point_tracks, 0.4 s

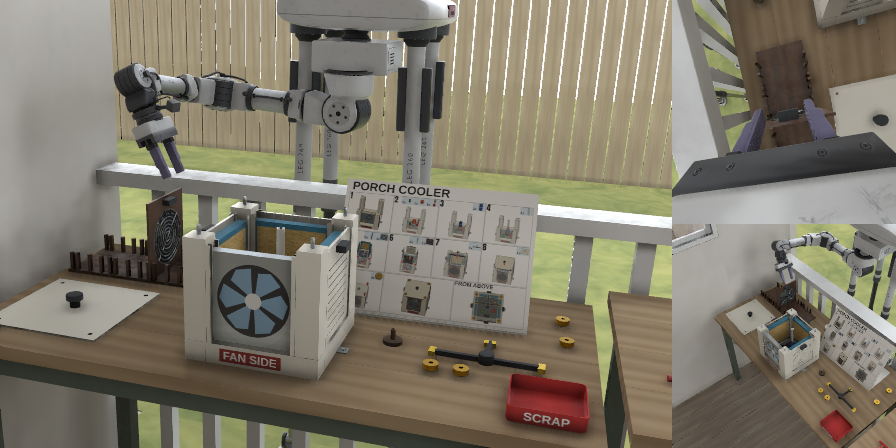R -383 -125 1772, 38 91 15, -28 27 -92, 54. Base. Camera 658, 3 -96 -29
0: (150.1, 121.4, 1.754)
1: (178.7, 166.3, 1.807)
2: (163.6, 172.7, 1.738)
base: (0.000, 0.000, 0.000)

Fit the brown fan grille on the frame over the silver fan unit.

0: (150.4, 124.4, 1.756)
1: (179.0, 169.1, 1.809)
2: (163.8, 175.7, 1.740)
